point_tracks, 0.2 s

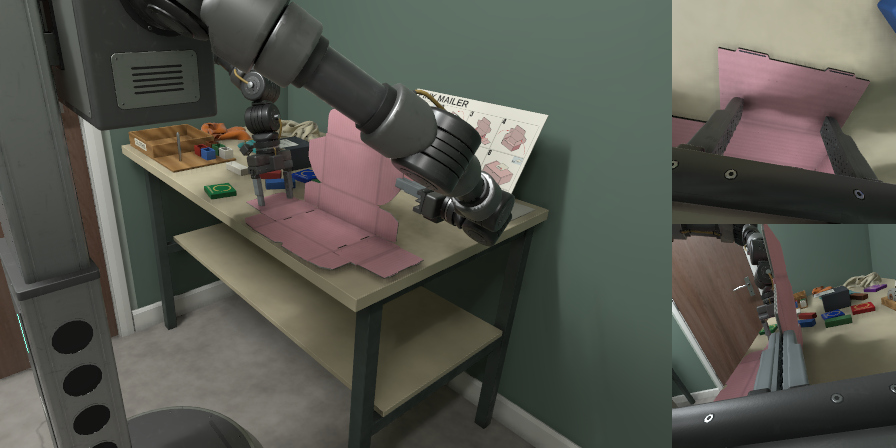R 146 -88 1087, -70 -41 58, 69 -20 69, 2. L -161 -71 1334, 13 96 23, 76 -25 60, 80. Base. Camera 521, 3 -91 -42
0: (447.9, 203.5, 1.016)
1: (398.9, 183.2, 1.079)
2: (405.0, 181.7, 1.094)
10: (267.5, 151.9, 1.306)
11: (290.0, 192.7, 1.363)
12: (258.8, 200.8, 1.304)
base: (0.000, 0.000, 0.000)

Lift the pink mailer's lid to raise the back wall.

0: (449.4, 204.4, 1.023)
1: (400.4, 182.7, 1.085)
2: (412.9, 183.0, 1.115)
10: (267.7, 154.6, 1.309)
11: (290.2, 195.1, 1.366)
12: (259.1, 203.3, 1.307)
